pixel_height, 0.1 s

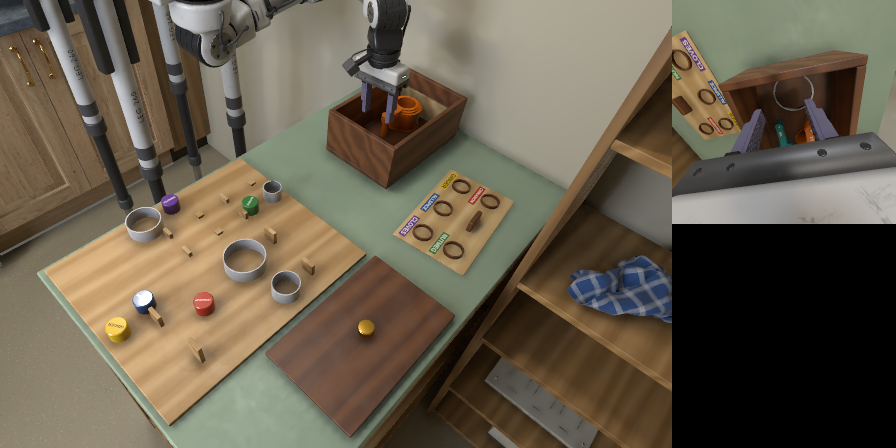R 139 614 874, 5 100 -4, -75 7 66, 56. Base. Camera 770, 5 76 65, 100 -7 0

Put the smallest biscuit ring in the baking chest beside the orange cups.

R355109178501499502500 B500500500
